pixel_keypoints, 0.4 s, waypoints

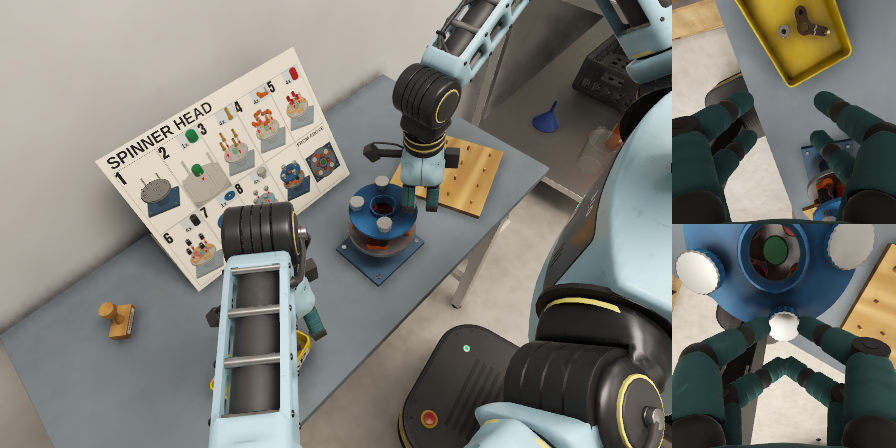R 147 -41 721, 13 57 81, 17 -82 55, 17, tips 19 -16 130, 19 17 130, -19 5 126, -19 -4 126. L -63 136 595, 5 56 83, -50 -70 50, 46, tips 19 31 131, 19 -31 131, -19 -32 131, -19 31 131. Base. Camera 739, -5 -56 -82

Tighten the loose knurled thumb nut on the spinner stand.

R582387500585470502574444506t500496500i500504500m500504500r500496500 L442584500446615498465667502t500500500i500500500m500500500r500500500 B500500500
